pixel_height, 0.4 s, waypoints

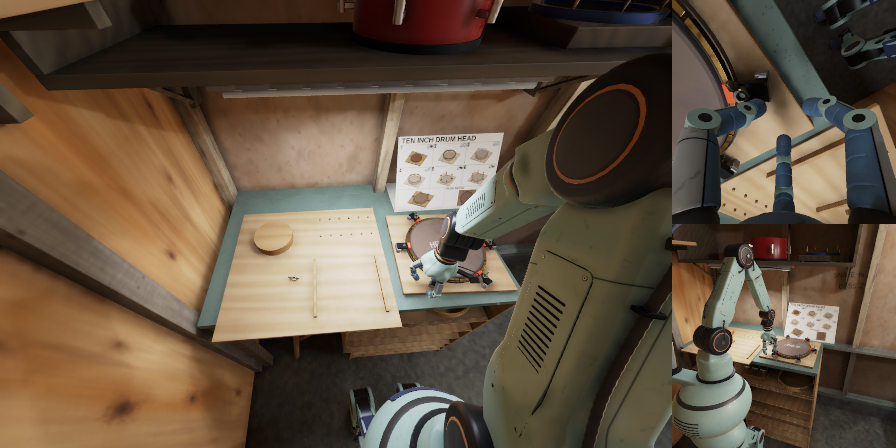R 280 641 306, 0 100 -1, -89 -1 -47, 44, tips 0 -29 146, 26 15 147, -27 15 146. Base. Head -5 50. Camera 707, 0 77 64, 100 0 0

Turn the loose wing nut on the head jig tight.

R426274069500500500489t500506501i495497500m507496500 B500500500 E500500
